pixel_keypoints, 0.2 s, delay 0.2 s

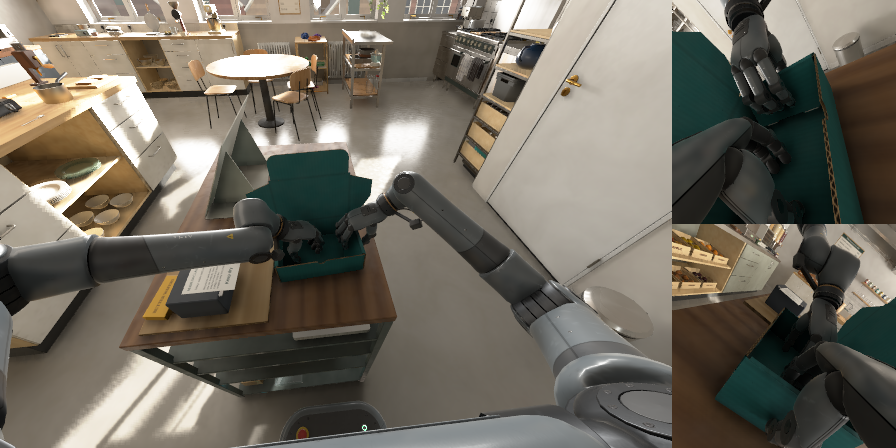R 52 56 655, -19 71 68, -97 -2 -24, 31, tips 17 23 123, 26 70 125, 6 72 125, -15 76 121. L -85 86 655, 1 69 72, -79 44 -42, 43, tips 16 -17 123, 26 -78 124, 6 -76 124, -15 -77 121. Base. Camera 1411, 0 -69 -72

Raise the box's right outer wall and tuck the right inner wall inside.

R528482508523527504512527511t501509499i499491499m500494499r500498500 L466506518463553519476541510t501497500i500503500m500500500r500500500 B500500500
